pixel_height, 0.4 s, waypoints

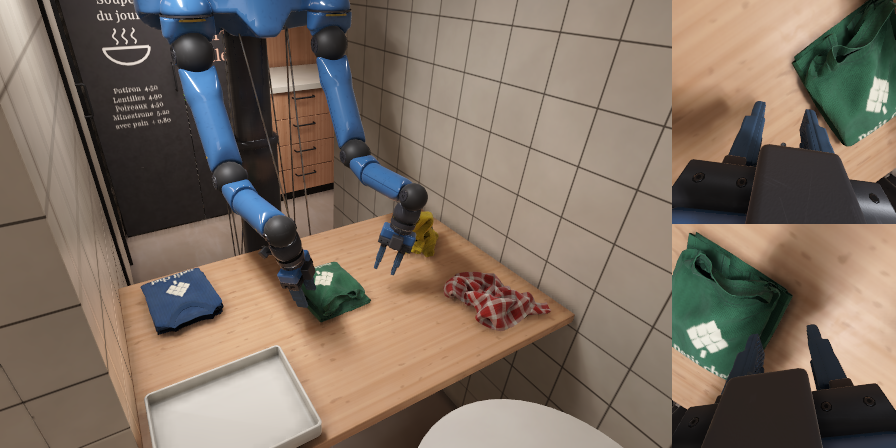R -72 736 854, 24 96 13, -32 21 -92, 48. L 150 736 978, -29 95 -13, -94 -25 24, 40. Base. Camera 829, 1 52 86, 100 -1 0

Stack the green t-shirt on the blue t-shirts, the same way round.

R307295079522545497500 L377270080509456524500 B500500500
